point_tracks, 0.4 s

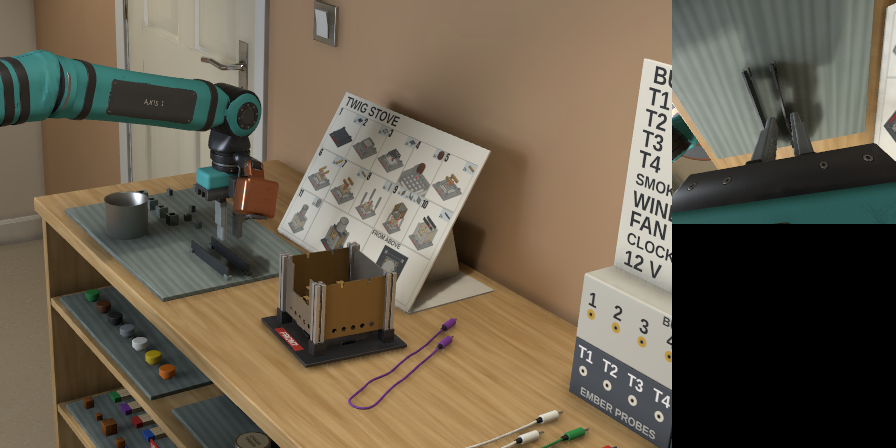R -190 13 1945, -4 93 36, 84 -16 51, 19. Base. Camera 795, 4 -93 -36
0: (229.2, 166.7, 1.901)
1: (218.9, 232.3, 1.935)
2: (238.6, 228.6, 1.955)
base: (0.000, 0.000, 0.000)

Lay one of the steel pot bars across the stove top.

0: (229.7, 180.5, 1.911)
1: (219.5, 245.6, 1.944)
2: (239.0, 241.8, 1.964)
